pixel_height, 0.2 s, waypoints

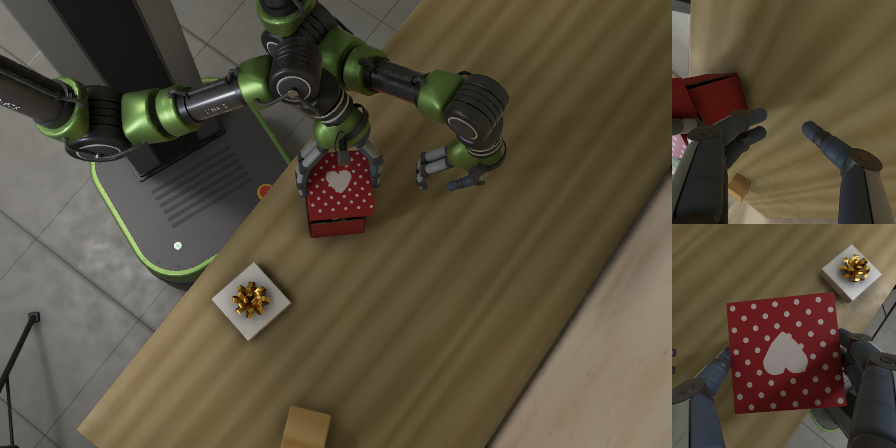R 14 1155 373, -2 86 -51, -99 -9 -10, 105, tips 0 -61 146, 12 61 147, -12 62 147. L 188 1190 386, -39 91 -13, 92 38 -10, 38, tips 0 29 145, 12 -27 146, -12 -27 146. Base. Camera 1281, 1 97 25, 100 -1 0

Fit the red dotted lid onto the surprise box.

R334188118500500499485t500505501i500494501m500495501 L438181092500500500499t500500500i500501500m500501500 B500500500
